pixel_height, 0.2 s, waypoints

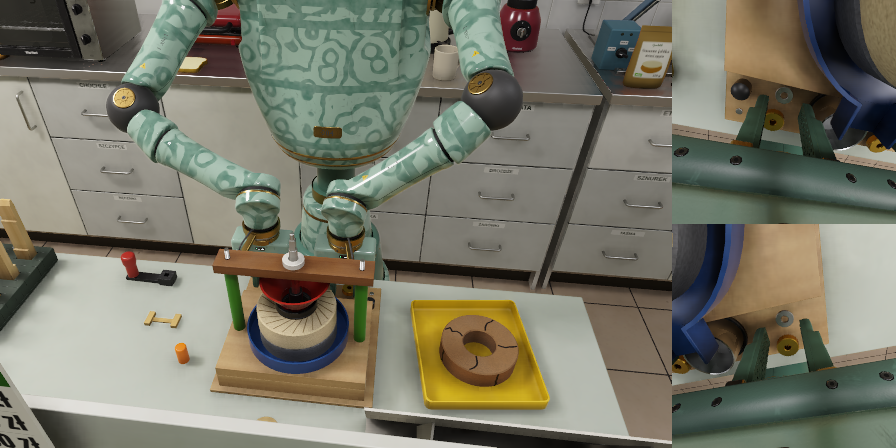R -140 736 752, 0 100 0, -99 0 12, 35. L 16 737 730, -1 100 0, -99 -1 11, 34. Base. Camera 790, 0 62 79, 100 0 0

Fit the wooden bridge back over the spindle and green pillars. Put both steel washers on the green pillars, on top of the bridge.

R267287034500500500500 L343295035500500500500 B500500500
